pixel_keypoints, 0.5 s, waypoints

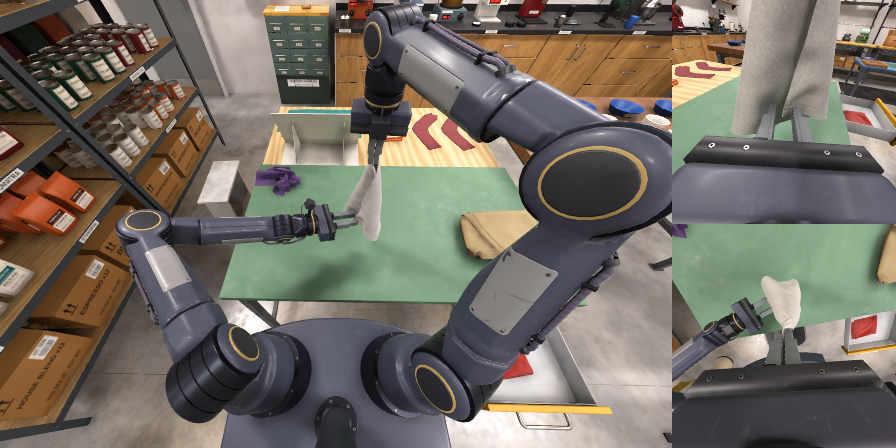R 87 -153 519, 1 57 82, 99 10 -8, 2. L 55 -17 726, 96 -13 26, 26 79 -55, 22. Base. Head 0 55. Camera 1590, 0 -57 -82

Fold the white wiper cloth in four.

R544322499532399499540400500 L482497501520497501516482501 B500500500
